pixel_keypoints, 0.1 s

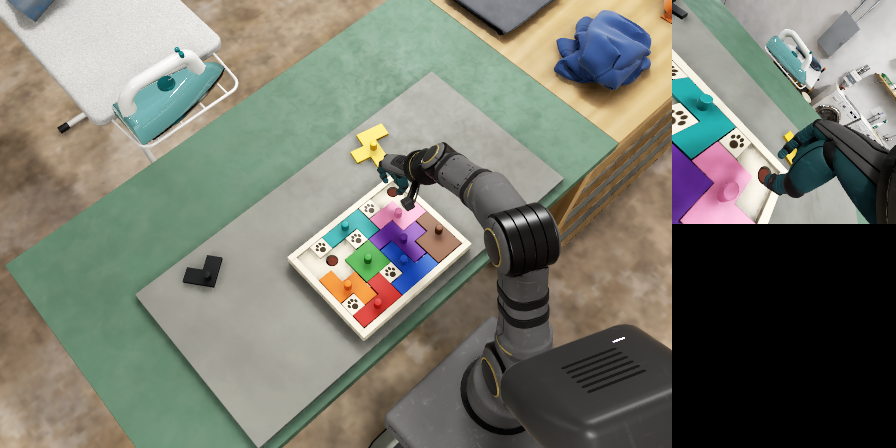R 117 -81 1434, 3 46 89, -67 -65 35, 15, tips 12 20 104, 13 58 106, 5 38 61. Base. Camera 1323, -3 -46 -89

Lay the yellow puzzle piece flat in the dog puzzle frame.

R548353527551413524540393527t500500500i500500500m500500501 B500500500
